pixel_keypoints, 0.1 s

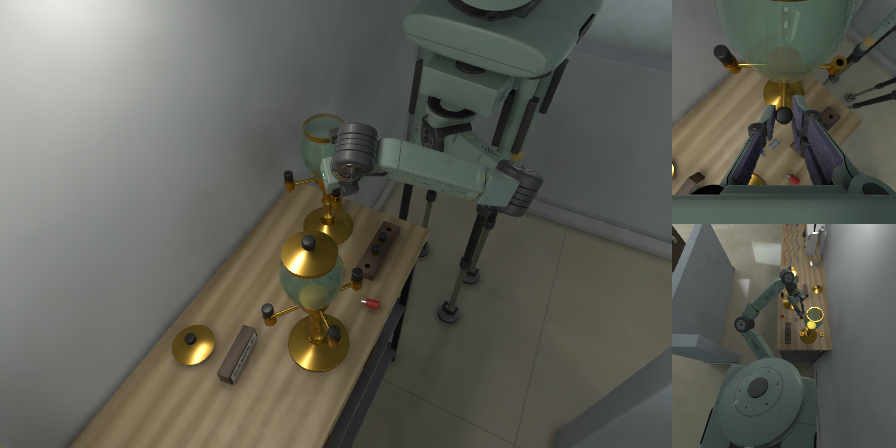R 1 -84 961, -13 17 98, 96 -23 17, 20. Base. Camera 922, -1 -65 -76

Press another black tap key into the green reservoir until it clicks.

R508422504493447505506442503 B500500500
